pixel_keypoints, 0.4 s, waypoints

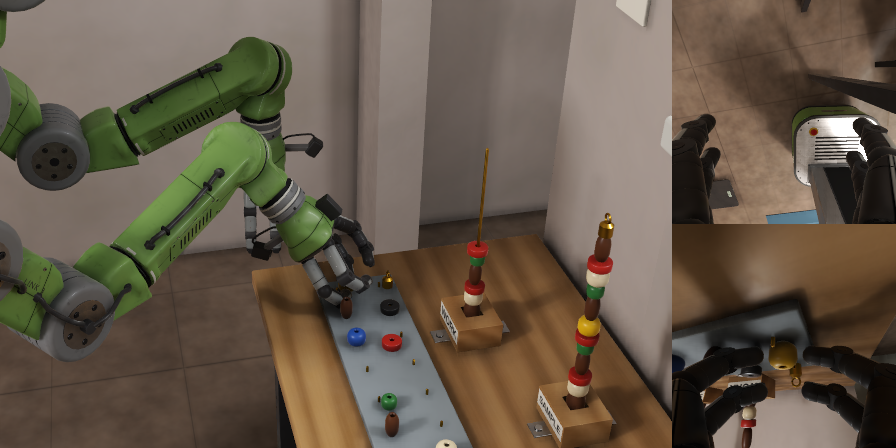R 36 80 1385, 65 67 35, 10 -54 84, 32, tips 18 -24 131, 18 24 130, -18 24 130, -18 -23 130. L -110 -10 1562, 0 84 54, 3 54 -84, 126, tips 18 74 147, 18 -74 147, -18 -74 147, -18 74 147. Base. Camera 843, 0 -84 -54

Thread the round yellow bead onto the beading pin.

R468498500524596505526574495t500510496i500488496m500488496r500512496 Li500500500m500500500 B500500500
